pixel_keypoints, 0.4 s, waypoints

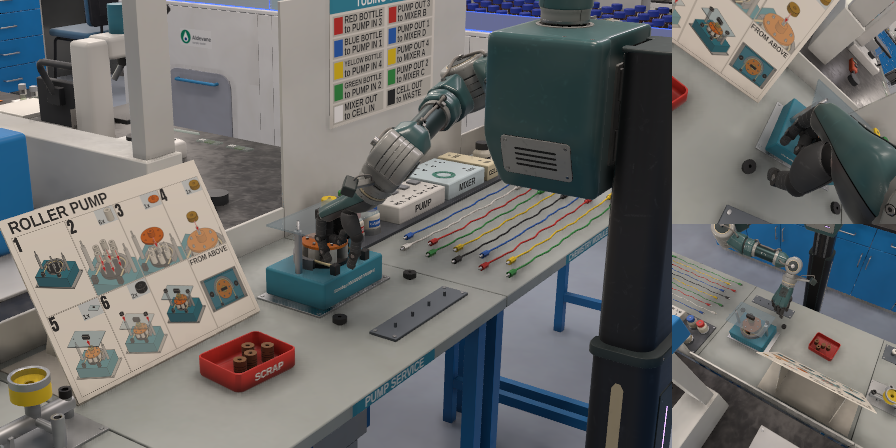R 6 59 1755, 1 94 34, -80 -19 57, 20, tips 15 22 125, 15 71 126, 7 43 74, -10 40 66, -22 40 59. Base. Camera 768, 0 -94 -33

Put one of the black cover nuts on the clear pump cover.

R501541520511638521495631519t500500500i500500500m500500500r500500500l500500500
